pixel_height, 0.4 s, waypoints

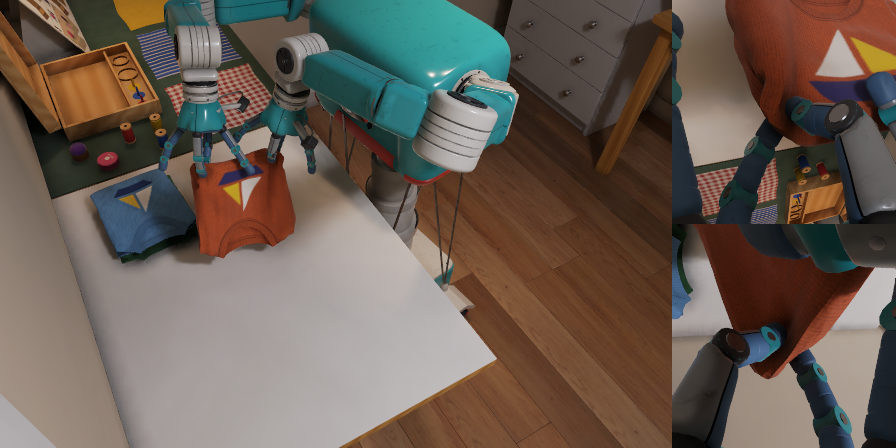R -236 728 754, -5 91 -40, -4 -40 -91, 4, tips 0 -7 124, 84 0 118, 0 11 124, -75 0 122. L -112 730 795, -28 96 -2, -25 -9 -96, 3, tips 0 9 124, 76 0 122, 0 -7 124, -75 0 122. Base. Camera 982, 0 76 65, 100 0 0

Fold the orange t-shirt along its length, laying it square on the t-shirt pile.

R226171253500491500496t500514492i501500500m500480488r500500500 L294153252499492500497t500487493i499500500m500519488r500500500 B524503460
